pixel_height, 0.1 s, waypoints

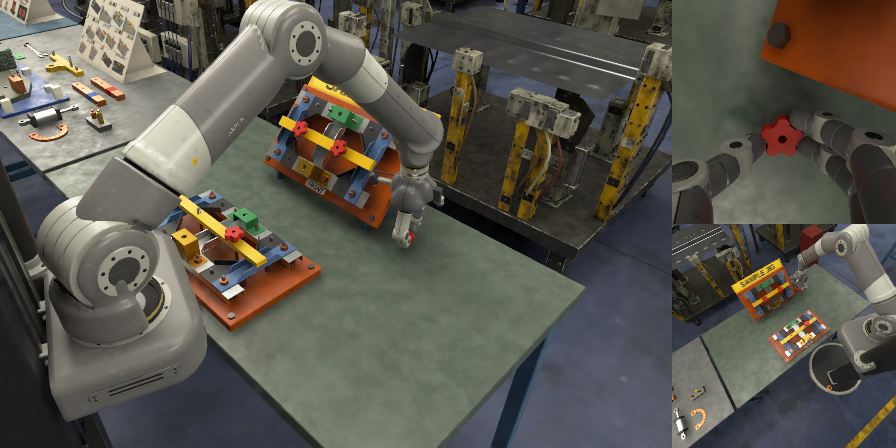R 183 770 994, 5 99 9, 46 -10 88, 31, tips 0 -31 176, 30 14 178, 0 24 178, -30 124 157. Base. Camera 812, 1 60 80, 100 -1 0

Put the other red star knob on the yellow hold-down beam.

R406230077500500501496t500503499i500496500m500497499r500499501 B500500500
